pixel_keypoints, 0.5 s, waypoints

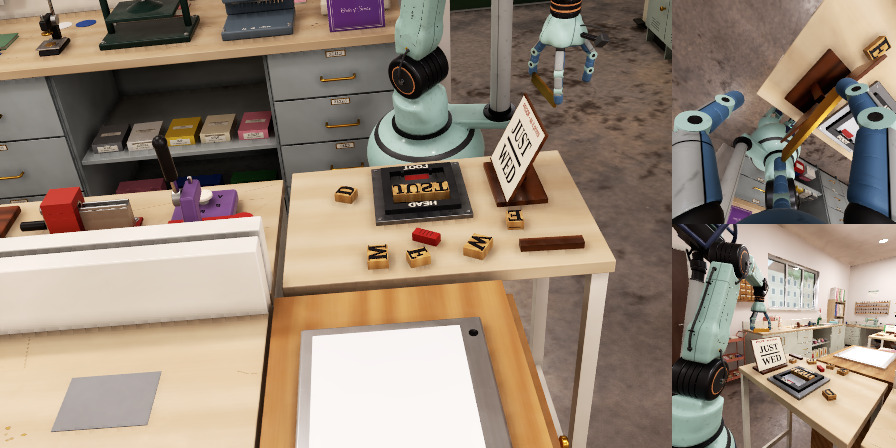R 475 -306 1578, 11 78 61, -98 19 -6, 122, tips 0 -58 149, 67 31 148, -67 32 148. Base. Camera 904, -10 -83 -55

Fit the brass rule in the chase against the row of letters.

R661232518680292531638324504t500500500i479496503m520496504 B500500500
